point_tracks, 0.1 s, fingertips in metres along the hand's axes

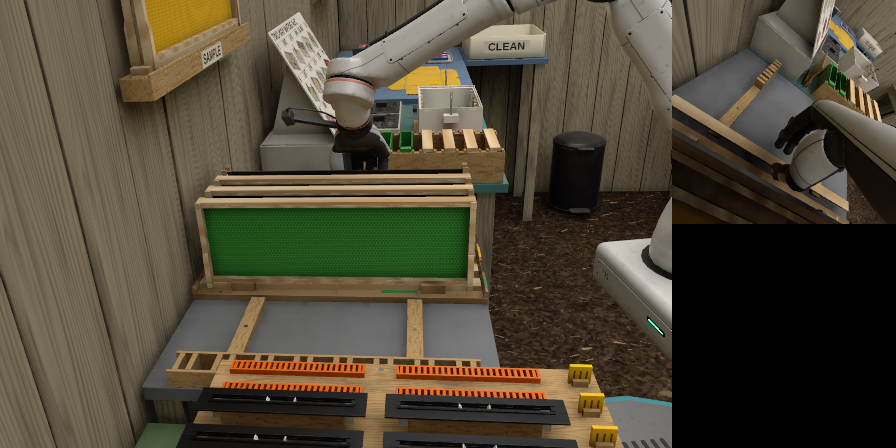R 28 -25 1234, 3 96 28, 12 -28 95, 26, tips 21 42 176, 34 90 178, 9 90 178, -14 57 94, -31 55 85. Base. Camera 537, -5 -91 -42
0: (347.2, 151.3, 1.201)
1: (347.6, 213.6, 1.212)
2: (349.9, 207.6, 1.256)
3 thumb: (0.021, 0.042, 0.176)
4 index: (0.034, 0.090, 0.178)
5 middle: (0.009, 0.090, 0.178)
6 ring: (-0.014, 0.057, 0.094)
7 little: (-0.031, 0.055, 0.085)
base: (0.000, 0.000, 0.000)

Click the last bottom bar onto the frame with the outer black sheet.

0: (347.6, 161.1, 1.206)
1: (348.0, 223.2, 1.216)
2: (350.2, 217.0, 1.260)
7 little: (-0.030, 0.055, 0.085)
